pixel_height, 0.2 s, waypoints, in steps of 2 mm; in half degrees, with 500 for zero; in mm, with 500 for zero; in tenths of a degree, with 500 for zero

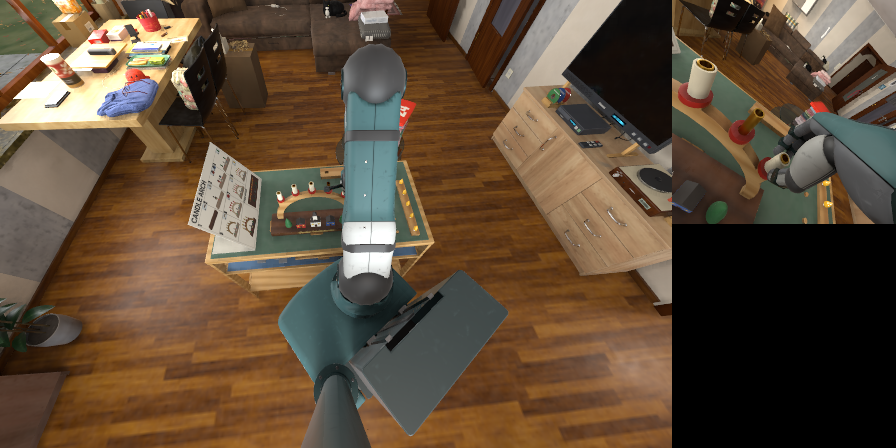R 38 738 583, -2 100 3, 1 -3 100, 19, tips 15 30 125, 24 64 125, 6 64 125. Base. Camera 1709, 0 87 50, 100 0 0

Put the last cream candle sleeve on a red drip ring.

R344189486499500500499t500500500i500500500m500500500 B500500499
